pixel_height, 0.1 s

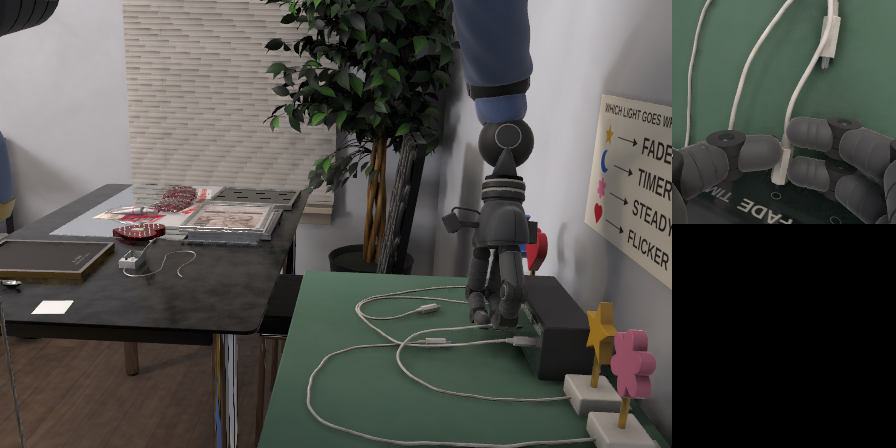R 234 365 810, -5 93 -37, -7 36 93, 3, tips 0 -13 158, 15 11 160, -15 13 160. Camera 402, 1 26 96, 100 -3 0

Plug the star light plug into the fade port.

R500328038500500500497t500509495i500492496m500491496
